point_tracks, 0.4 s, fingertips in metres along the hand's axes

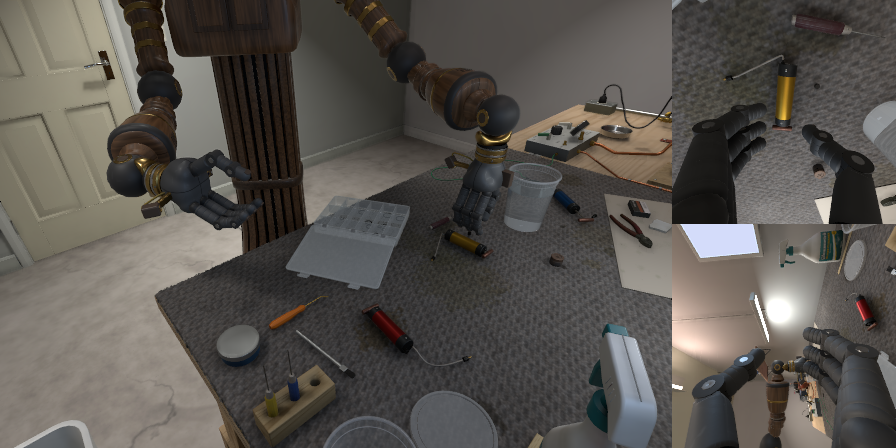R -148 -51 620, 94 15 -30, 3 85 53, 44, tips 0 -32 145, 23 30 146, 0 30 146, -23 30 146. L 316 -10 857, 3 85 53, 76 -37 54, 41, tips 0 30 145, 23 -28 147, 0 -28 147, -23 -28 147. Camera 543, -4 -85 -53
0: (181.9, 182.5, 0.656)
1: (239.8, 173.3, 0.604)
2: (246.1, 208.5, 0.637)
3 thumb: (0.000, -0.032, 0.145)
4 index: (0.023, 0.030, 0.146)
5 middle: (0.000, 0.030, 0.146)
6 ring: (-0.023, 0.030, 0.146)
10: (486.4, 169.2, 0.793)
11: (484.4, 213.9, 0.873)
12: (469.0, 223.7, 0.841)
13 thumb: (0.000, 0.030, 0.145)
14 index: (0.023, -0.028, 0.147)
15 middle: (0.000, -0.028, 0.147)
16 ring: (-0.023, -0.028, 0.147)

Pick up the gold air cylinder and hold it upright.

0: (182.0, 182.6, 0.656)
1: (239.8, 173.4, 0.603)
2: (246.1, 208.6, 0.637)
3 thumb: (0.000, -0.031, 0.145)
10: (483.1, 188.2, 0.818)
11: (481.3, 230.2, 0.897)
12: (467.0, 240.0, 0.866)
13 thumb: (0.000, 0.028, 0.144)
14 index: (0.023, -0.027, 0.146)
15 middle: (0.000, -0.027, 0.146)
16 ring: (-0.023, -0.027, 0.146)
